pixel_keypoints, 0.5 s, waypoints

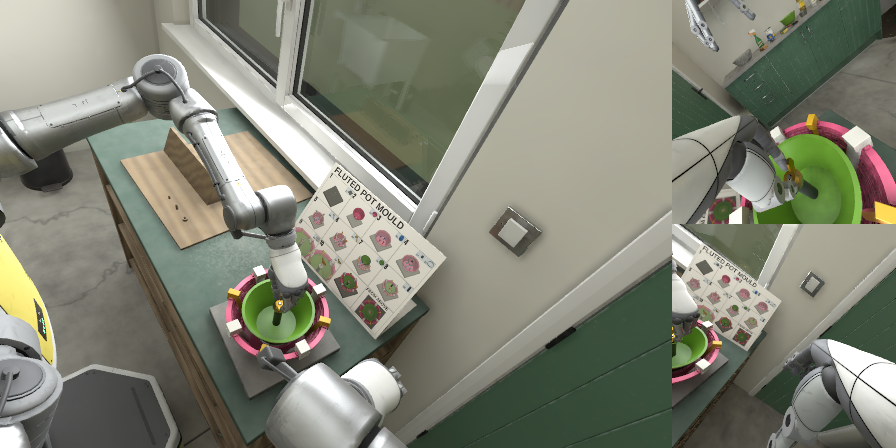R 16 265 512, -22 68 70, 77 -32 56, 104, tips 9 -10 133, 25 112 135, 6 113 135, -11 113 131. L -128 179 814, -22 68 70, -53 -68 50, 7, tips 16 -34 134, 17 -68 135, 7 -47 73, -11 -45 64. Base. Camera 867, 22 -68 -70

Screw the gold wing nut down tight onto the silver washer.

R534721502476810502540733502t500500500m500500500 L450568500442604505446624495t499504500i499497499m499500505r500501504 B500500500
